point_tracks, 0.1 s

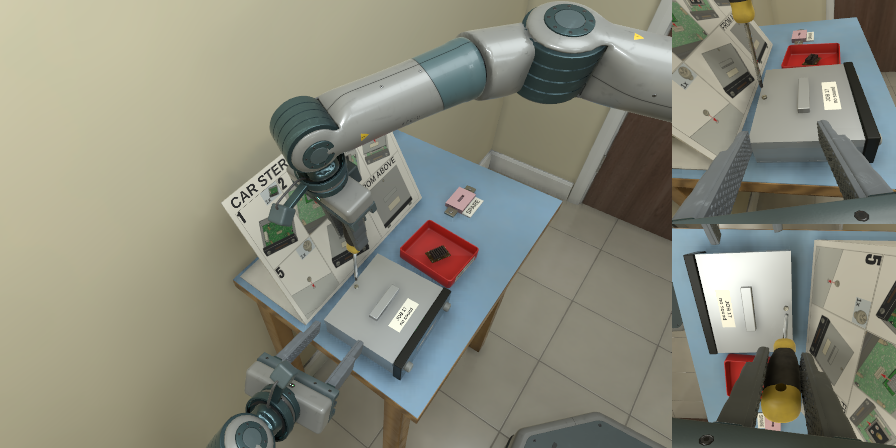R 26 18 758, 24 48 85, -68 -54 49, 32. L -1 196 770, 45 -32 83, 88 33 -35, 70. Base. Camera 815, -7 -64 -77
0: (333.0, 195.5, 0.656)
1: (361.6, 242.4, 0.745)
2: (339.5, 225.1, 0.771)
10: (297.4, 381.8, 0.670)
11: (358.1, 350.0, 0.755)
12: (311.4, 327.9, 0.786)
base: (0.000, 0.000, 0.000)

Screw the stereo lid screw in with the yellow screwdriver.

0: (346.9, 198.8, 0.649)
1: (358.2, 234.1, 0.755)
2: (346.1, 233.5, 0.758)
10: (297.3, 381.8, 0.670)
11: (358.0, 350.1, 0.755)
12: (311.3, 327.9, 0.786)
